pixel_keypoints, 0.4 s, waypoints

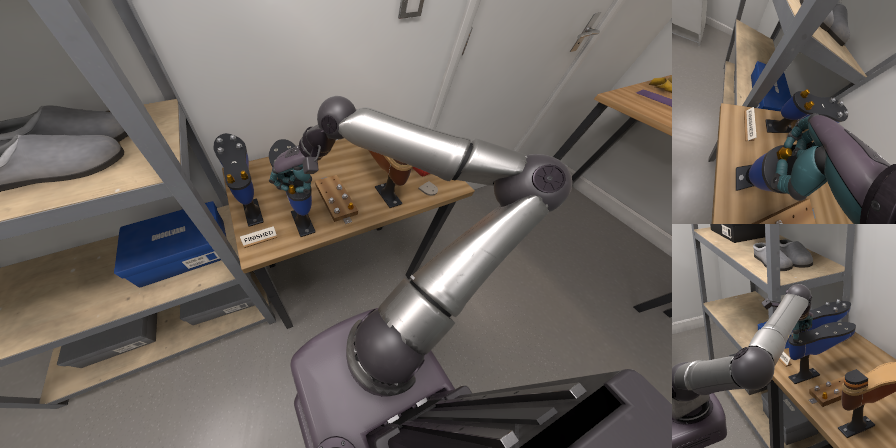R -111 -84 644, 0 61 79, -98 -17 13, 8, tips 18 30 106, 18 64 108, 7 43 74, -10 40 65, -21 39 59. Base. Camera 626, 0 -61 -79

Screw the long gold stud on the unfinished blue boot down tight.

R449393499460452501453450498t500501500i500494500m500500500r500500499l500500501 B500500500
